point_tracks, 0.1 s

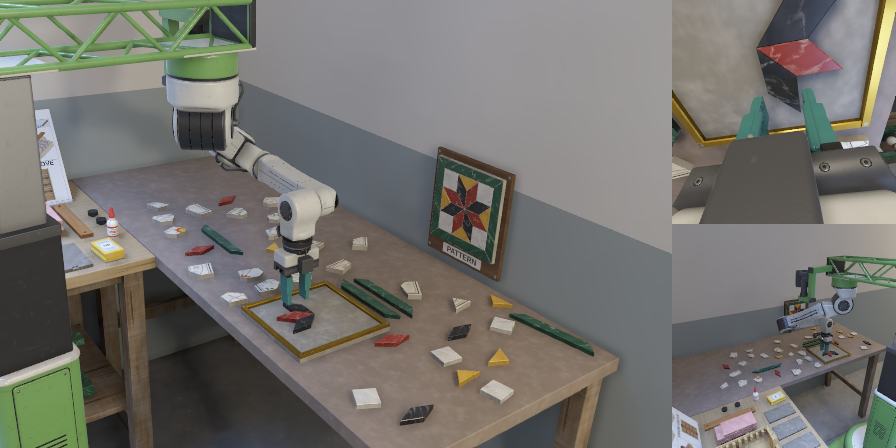R -96 168 1739, -5 92 40, -79 20 -57, 39. Base. Camera 897, 5 -92 -40
0: (295.9, 248.4, 1.691)
1: (304.7, 291.1, 1.756)
2: (283.9, 297.7, 1.722)
base: (0.000, 0.000, 0.000)

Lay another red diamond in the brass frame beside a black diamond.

0: (295.9, 248.5, 1.691)
1: (304.7, 291.1, 1.756)
2: (284.0, 297.8, 1.722)
